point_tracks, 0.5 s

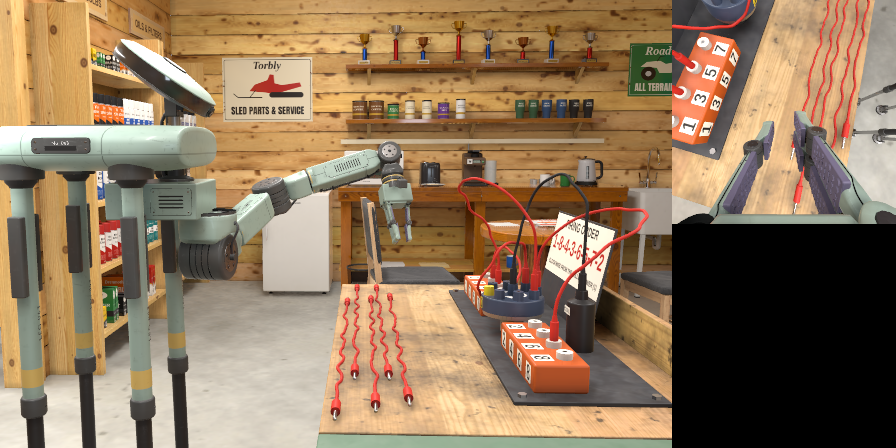R 183 31 1783, 12 93 -35, -98 4 -21, 24. Base. Camera 432, 0 -99 -12
0: (394.5, 194.7, 1.825)
1: (408.5, 233.9, 1.788)
2: (393.4, 234.7, 1.778)
base: (0.000, 0.000, 0.000)

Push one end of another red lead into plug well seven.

0: (390.3, 217.6, 1.774)
1: (397.7, 259.2, 1.802)
2: (382.0, 259.3, 1.803)
